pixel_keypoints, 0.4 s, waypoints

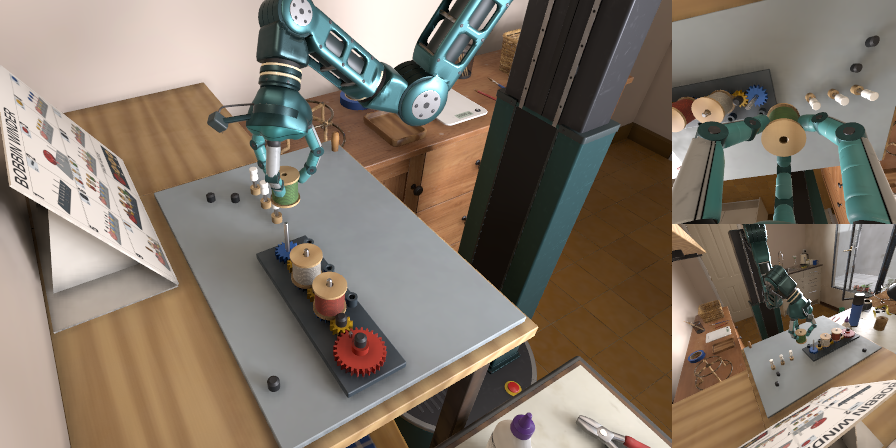R -84 -74 790, -2 75 66, 17 -65 74, 39, tips 0 -28 151, 24 14 152, -24 14 152. Base. Camera 1537, 1 -75 -66

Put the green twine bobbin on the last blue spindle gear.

R443355436444471448451445437t500506498i490495496m509495496 B500500500
